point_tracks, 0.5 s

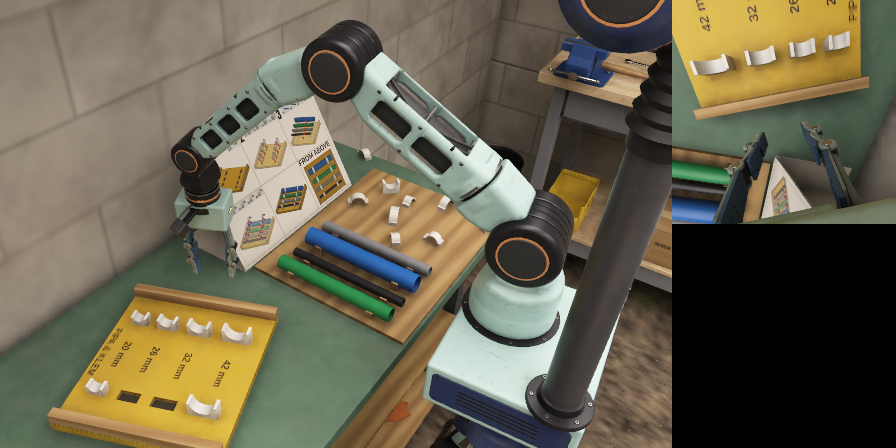R -248 83 1284, -2 75 66, -99 -11 9, 58. Base. Camera 943, 2 -79 -61
0: (206.0, 219.5, 1.205)
1: (231.6, 266.2, 1.281)
2: (194.0, 261.9, 1.288)
base: (0.000, 0.000, 0.000)

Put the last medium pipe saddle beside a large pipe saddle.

0: (260.8, 196.2, 1.269)
1: (282.3, 241.8, 1.345)
2: (245.8, 239.2, 1.350)
